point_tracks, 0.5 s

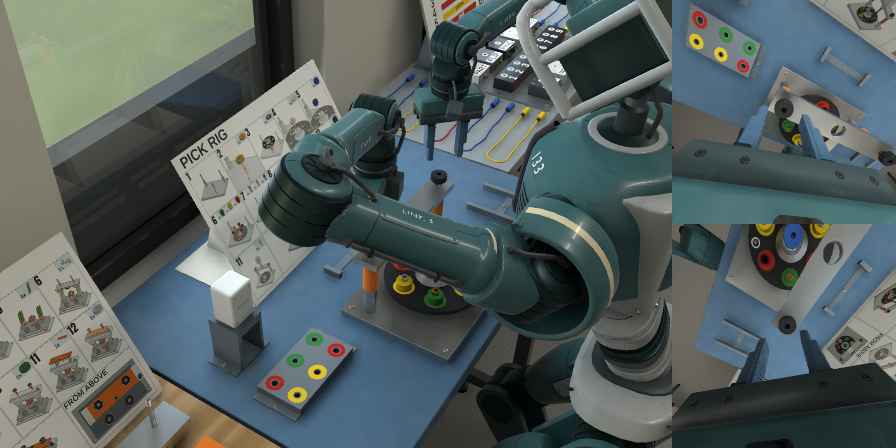R 193 -132 1377, 1 78 63, -98 13 -15, 44. L 57 9 1230, 1 78 63, 32 -60 73, 44. Base. Camera 1780, -1 -78 -63
0: (448.5, 90.3, 1.301)
1: (460.0, 147.4, 1.382)
2: (425.8, 151.7, 1.372)
10: (372.3, 167.2, 1.154)
11: (376.5, 216.8, 1.253)
12: (365.0, 241.2, 1.206)
base: (0.000, 0.000, 0.000)

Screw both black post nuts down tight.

0: (445.2, 99.8, 1.306)
1: (456.7, 156.3, 1.386)
2: (422.6, 160.6, 1.377)
10: (372.5, 167.2, 1.154)
11: (376.4, 216.8, 1.254)
12: (365.1, 241.2, 1.206)
